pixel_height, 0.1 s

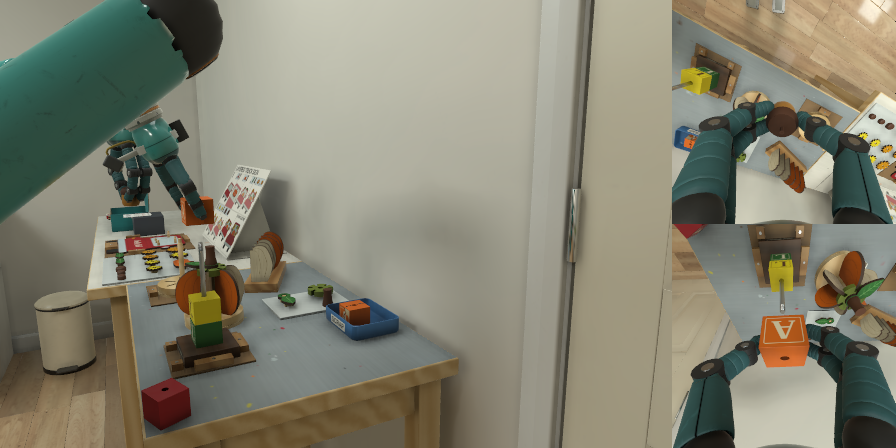R -229 107 762, 38 90 20, -45 0 89, 39, tips 0 -28 145, 12 28 147, -12 28 147. L -392 96 899, 0 100 0, -76 0 65, 22, tips 0 20 145, 12 -19 146, -12 -20 146. Base. Camera 361, 0 18 98, 100 2 0

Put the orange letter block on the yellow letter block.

R195217237501499498485t500513497i500490498m500491497 L128192264500500500485t500487495i500510497m500514494 B500500500
